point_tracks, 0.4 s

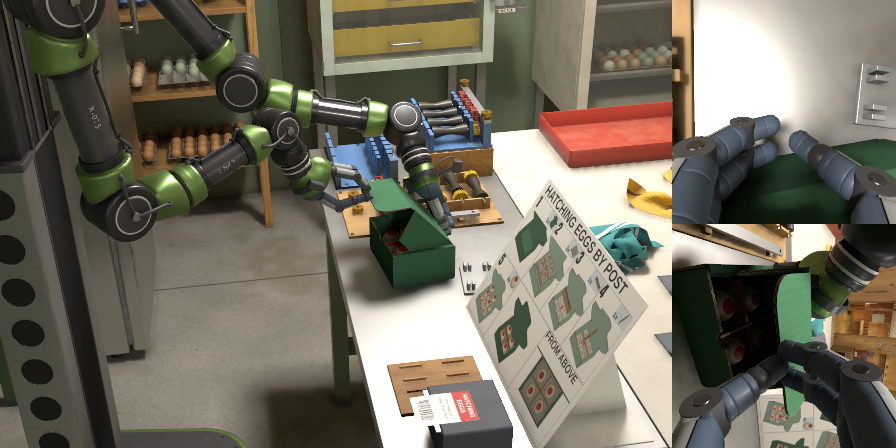R 54 -59 1906, 87 27 41, 42 -85 -33, 0, tips 0 -5 144, 12 4 146, -12 3 146. L 232 4 2024, 41 83 38, 2 41 -91, 7, tips 0 13 145, 12 -12 146, -12 -12 147. Base. Camera 1051, -4 -87 -48
0: (309.0, 176.1, 1.857)
1: (360.1, 197.9, 1.909)
2: (364.3, 189.3, 1.903)
3: (0.000, -0.005, 0.144)
4: (0.012, 0.004, 0.146)
5: (-0.012, 0.003, 0.146)
10: (423.1, 177.0, 1.978)
11: (445.3, 227.7, 2.012)
12: (443.7, 222.4, 2.036)
13: (0.000, 0.013, 0.145)
14: (0.012, -0.012, 0.146)
15: (-0.012, -0.012, 0.147)
base: (0.000, 0.000, 0.000)

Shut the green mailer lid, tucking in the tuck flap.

0: (311.0, 185.0, 1.868)
1: (361.8, 206.4, 1.920)
2: (366.0, 197.9, 1.913)
3: (0.000, -0.001, 0.143)
4: (0.012, 0.003, 0.145)
5: (-0.012, -0.002, 0.145)
10: (422.9, 177.1, 1.978)
11: (445.1, 227.8, 2.011)
12: (443.5, 222.4, 2.037)
14: (0.012, -0.012, 0.147)
